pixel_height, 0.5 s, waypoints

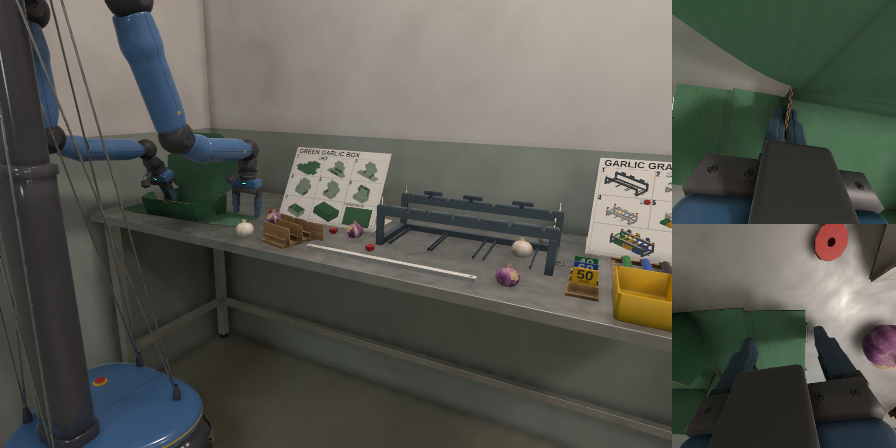R -320 406 1583, -6 100 3, 94 7 -33, 75. L -649 393 1747, 20 89 42, 90 0 -43, 6. Base. Camera 435, 0 27 96, 100 -1 0

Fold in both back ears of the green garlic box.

R246210030500500499500 L171198034500500500494 B500500500
